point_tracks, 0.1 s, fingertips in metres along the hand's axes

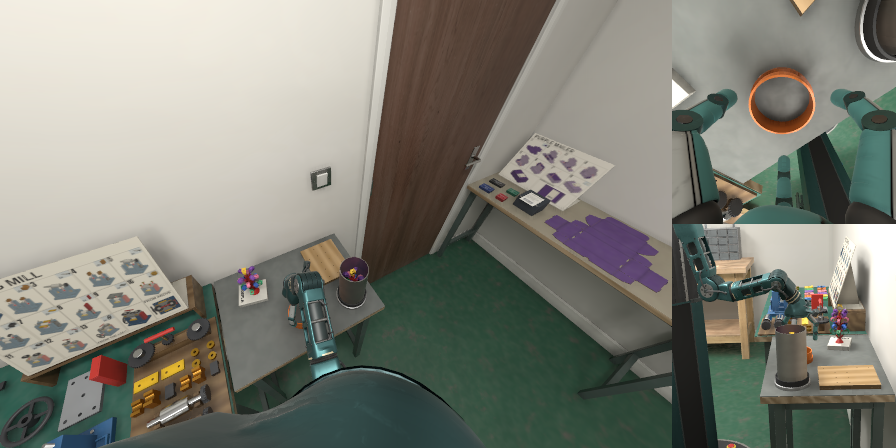R -123 286 817, 0 69 72, 71 51 -49, 120, tips 0 -68 153, 59 34 153, -59 34 153. Base. Head 20 47. Camera 880, 0 -68 -73
0: (296.2, 286.7, 0.730)
1: (288.6, 290.4, 0.851)
2: (313.5, 317.1, 0.782)
3 thumb: (0.000, -0.068, 0.153)
4 index: (0.059, 0.034, 0.153)
5 middle: (-0.059, 0.034, 0.153)
base: (0.000, 0.000, 0.000)
head: (0.348, 0.819)

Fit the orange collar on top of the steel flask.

0: (296.1, 288.7, 0.739)
1: (288.3, 291.8, 0.860)
2: (313.2, 318.6, 0.792)
5 middle: (-0.060, 0.035, 0.153)
head: (0.350, 0.820)
